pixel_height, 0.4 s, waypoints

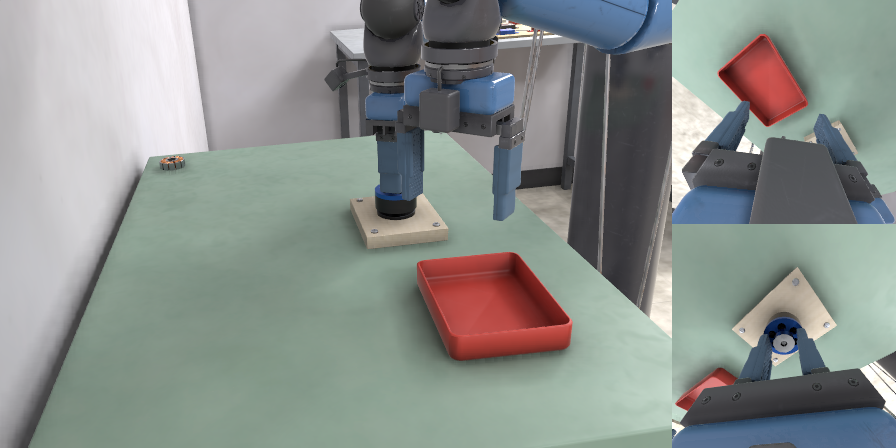R 65 306 838, 0 100 0, 37 0 93, 37. L 109 246 616, 0 100 0, -78 0 62, 94. Base. Camera 376, -2 40 91, 100 6 0

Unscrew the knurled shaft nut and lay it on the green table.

R395177070500603500500 L455194129 B500500500
